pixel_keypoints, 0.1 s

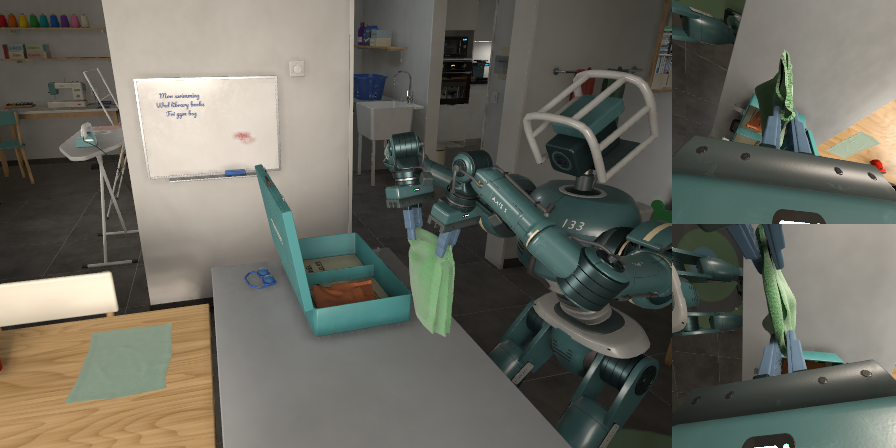R 188 24 1141, 14 98 15, -83 20 -51, 9. L 239 58 1064, -14 83 54, -83 20 -52, 10. Base. Camera 1550, 0 -93 -36

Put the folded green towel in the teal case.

R571439501581512499574514502 L621469501602539502610535499 B500488496
